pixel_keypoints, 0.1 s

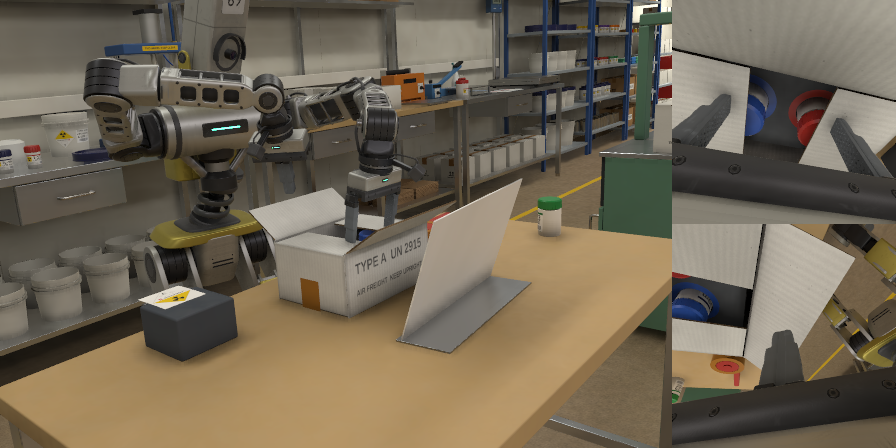R -96 -77 1320, 15 80 57, -97 2 23, 0. L 68 9 1261, -6 93 36, -66 23 -71, 110. Base. Camera 455, -7 -97 -24

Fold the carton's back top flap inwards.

R440363526452440522443441520 L538421500512519500553496500 B500500500
